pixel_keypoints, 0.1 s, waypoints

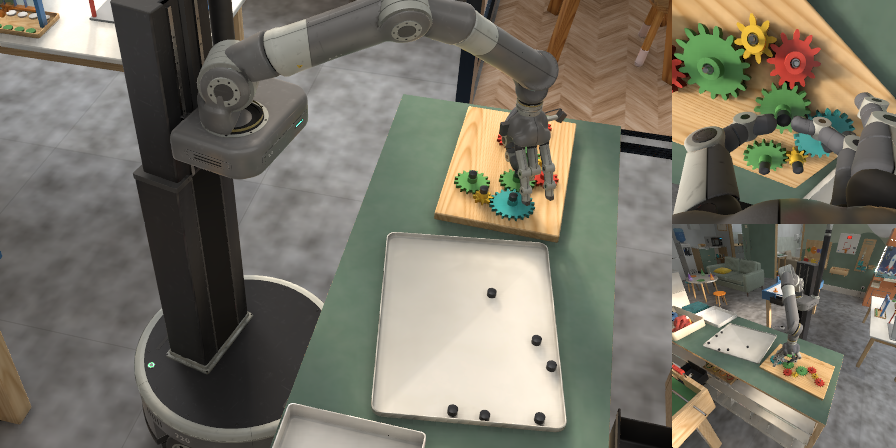R 443 -127 2055, 2 76 65, 29 62 -73, 17, tips 0 -21 158, 30 99 174, 0 19 160, -30 99 174. Base. Camera 1350, 0 -74 -67

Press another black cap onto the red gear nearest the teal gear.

R688354497677408498685423495t500500500i500517490m500500500r500517490 B500500500
